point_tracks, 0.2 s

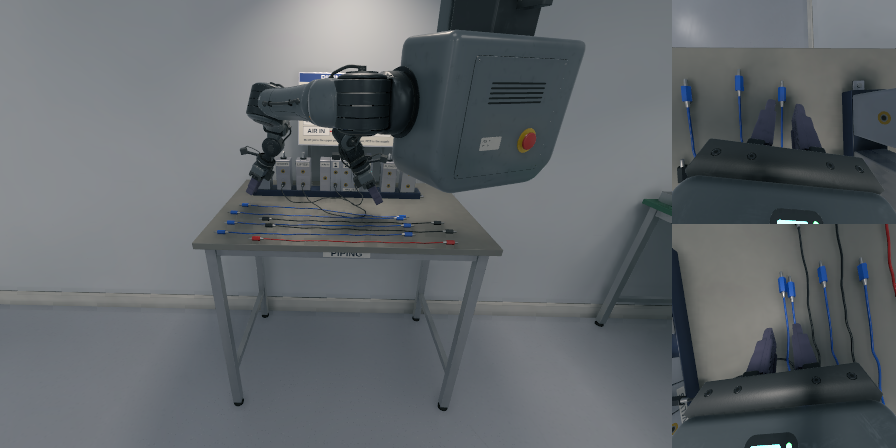R 157 -94 1182, 49 79 38, -1 44 -90, 25. L -332 -137 1250, -50 72 47, 22 -43 88, 26. Base. Camera 504, 2 -90 -44
0: (362.3, 170.7, 1.137)
1: (376.2, 195.8, 1.202)
2: (377.5, 200.2, 1.162)
10: (263.0, 163.9, 1.193)
11: (253.7, 186.7, 1.270)
12: (248.5, 190.5, 1.230)
base: (0.000, 0.000, 0.000)

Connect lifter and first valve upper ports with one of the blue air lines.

0: (362.1, 173.5, 1.145)
1: (376.3, 198.6, 1.207)
2: (376.9, 203.1, 1.166)
10: (263.7, 166.9, 1.201)
11: (253.7, 189.5, 1.275)
12: (249.1, 193.4, 1.235)
